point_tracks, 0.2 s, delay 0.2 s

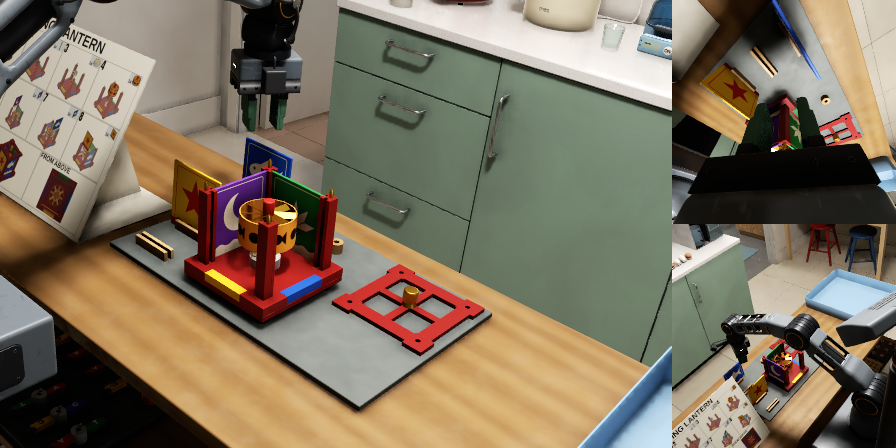R -112 -160 1258, -11 87 48, 92 -9 37, 32. Base. Camera 661, 10 -87 -47
0: (267.0, 41.5, 1.200)
1: (245.3, 118.8, 1.248)
2: (277.9, 117.4, 1.267)
base: (0.000, 0.000, 0.000)

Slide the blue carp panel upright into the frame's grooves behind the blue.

0: (272.4, 46.0, 1.242)
1: (253.0, 122.5, 1.285)
2: (280.1, 117.4, 1.315)
